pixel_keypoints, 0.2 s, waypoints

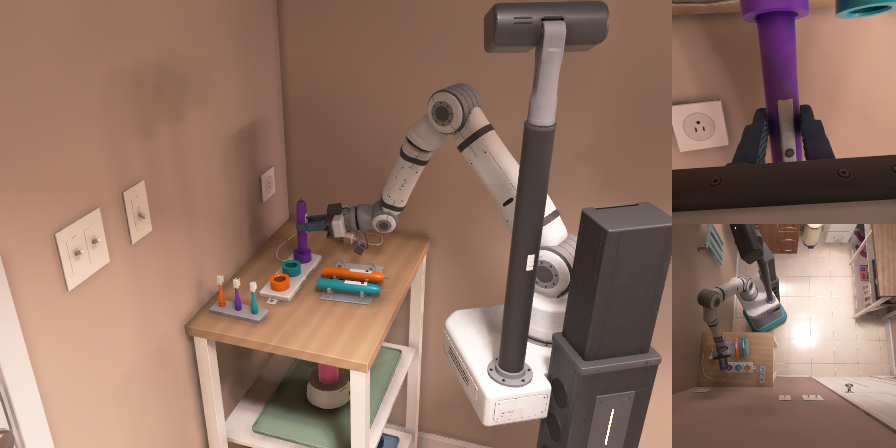R -89 1 1733, -97 9 23, -17 44 -88, 28. Base. Camera 884, -2 -90 -44

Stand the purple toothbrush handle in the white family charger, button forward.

R509495501467499494466504508 B500500500
